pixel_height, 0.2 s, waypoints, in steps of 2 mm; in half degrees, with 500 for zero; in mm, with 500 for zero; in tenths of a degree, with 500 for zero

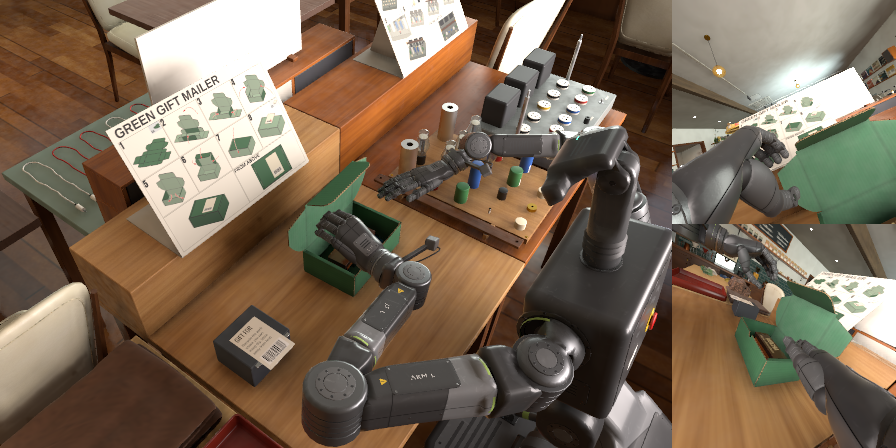R 208 1013 1074, -31 90 -31, -90 -38 -21, 29, tips 56 104 74, 26 143 96, 4 153 102, -17 145 98, -40 123 85. L 9 868 851, -46 60 66, 54 77 -33, 42, tips 15 -18 124, 21 -76 125, 4 -75 125, -12 -76 122, -27 -78 109. Base. Camera 1858, 0 70 71, 100 0 0

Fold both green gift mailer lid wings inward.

R415201427506529497501t500500500i500500500m500500499l500499501 L318239491501498492501t500500500i500500500m500501500r500501500l500501500 B500500500
